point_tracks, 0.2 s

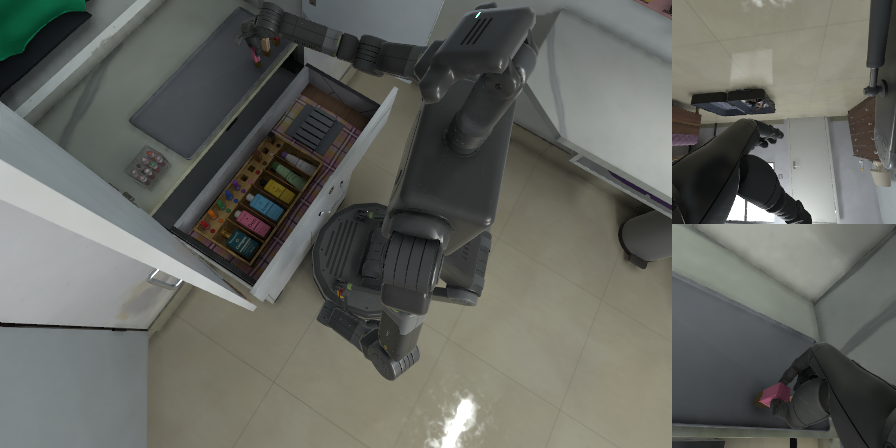R -274 -584 1226, -7 29 95, -62 -76 19, 7, tips 15 30 124, 16 61 125, 6 43 73, -10 40 64, -21 39 58. L 193 350 1164, 96 -1 -28, -19 -77 -61, 96, tips 15 12 123, 21 -106 124, 4 -106 125, -13 -107 122, -28 -104 102. Base. Camera 1815, 7 -29 -95
0: (247.5, 19.1, 1.111)
1: (255.5, 51.3, 1.223)
2: (250.9, 45.9, 1.228)
3: (0.015, 0.030, 0.124)
4: (0.016, 0.061, 0.125)
5: (0.006, 0.043, 0.073)
6: (-0.010, 0.040, 0.064)
7: (-0.021, 0.039, 0.058)
10: (358.6, 330.3, 1.197)
11: (393.9, 321.9, 1.128)
12: (397.0, 343.1, 1.200)
13: (0.015, 0.012, 0.123)
14: (0.021, -0.106, 0.124)
15: (0.004, -0.106, 0.125)
16: (-0.013, -0.107, 0.122)
17: (-0.028, -0.104, 0.102)
base: (0.000, 0.000, 0.000)

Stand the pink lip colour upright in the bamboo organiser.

0: (244.7, 22.1, 1.090)
1: (252.6, 53.8, 1.202)
2: (248.9, 49.8, 1.206)
3: (0.017, 0.048, 0.118)
4: (0.019, 0.044, 0.119)
5: (0.006, 0.043, 0.070)
6: (-0.010, 0.040, 0.061)
7: (-0.020, 0.039, 0.055)
